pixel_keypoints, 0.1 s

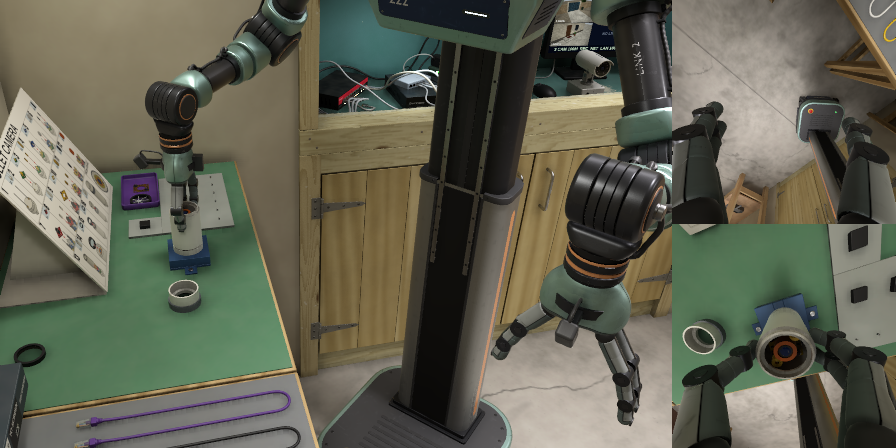R -299 -17 1302, -3 85 53, -1 -53 85, 50, tips 0 -33 145, 12 34 146, -12 34 146. L 257 173 750, -2 85 53, -82 -33 48, 126, tips 0 75 145, 12 -74 147, -12 -74 147. Base. Camera 1627, 3 -85 -53

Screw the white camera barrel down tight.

R342404500342497505354475495t500532488i500474493m500474493 L748601500 B500500500
